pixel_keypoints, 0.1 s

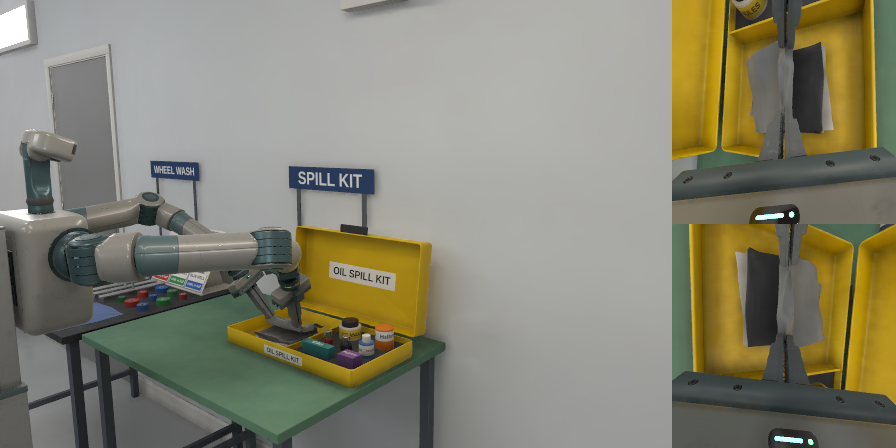R -130 326 1843, 8 81 58, 69 -47 56, 3. L -231 312 1933, 55 82 15, -49 47 -73, 4. Base. Camera 697, -1 -99 -16

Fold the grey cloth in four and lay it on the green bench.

R451616494454657495458654492 L409601494426646492432638496 B500500500
